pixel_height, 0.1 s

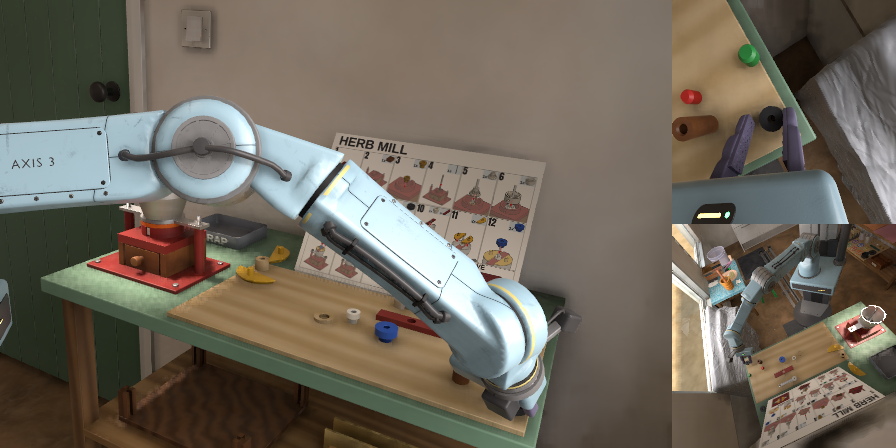R 265 399 577, 46 77 45, 70 0 -71, 35. Base. Camera 429, 2 30 95, 100 -7 0

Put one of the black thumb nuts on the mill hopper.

R525404029500500500465 B500500500
